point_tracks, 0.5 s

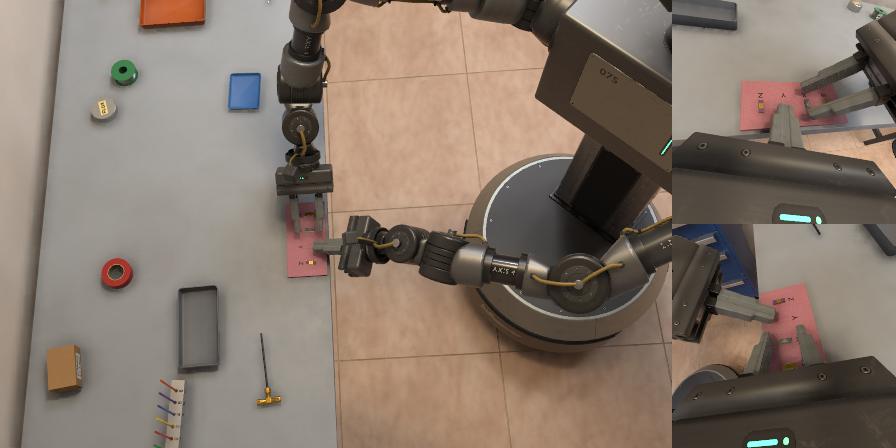R -55 3 1608, 7 94 32, -100 6 4, 34. L -31 46 1595, -80 3 60, 22 -91 34, 0. Camera 1521, -6 -36 -93
0: (302.8, 167.1, 1.569)
1: (321.1, 223.8, 1.607)
2: (294.2, 225.5, 1.609)
10: (369.0, 245.0, 1.524)
11: (320.6, 241.4, 1.599)
12: (318.3, 250.6, 1.592)

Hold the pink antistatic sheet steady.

0: (302.6, 167.3, 1.569)
1: (319.0, 224.1, 1.607)
2: (296.1, 225.5, 1.609)
10: (368.8, 246.1, 1.527)
11: (320.9, 242.7, 1.603)
12: (318.7, 251.9, 1.596)
